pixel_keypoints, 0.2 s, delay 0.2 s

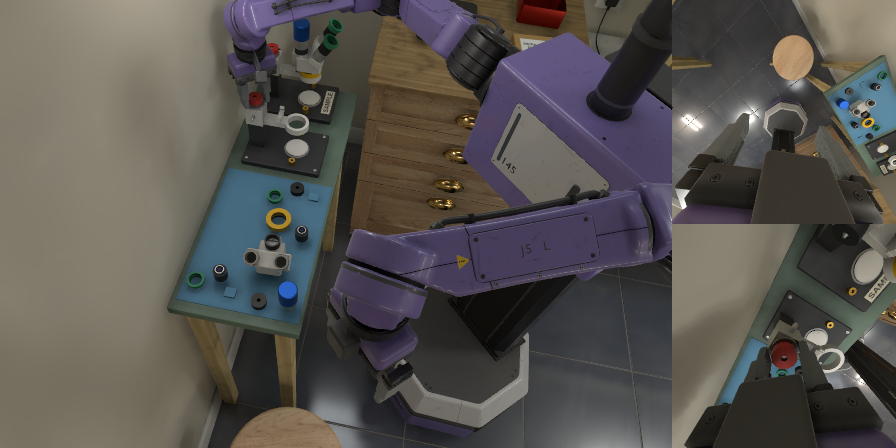R -188 -293 1198, -6 56 83, 87 -38 32, 41. L 31 159 627, -6 55 83, -53 -72 44, 94. Camera 1012, 6 -55 -83

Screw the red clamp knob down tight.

R415248500418325494419297506 L537632500
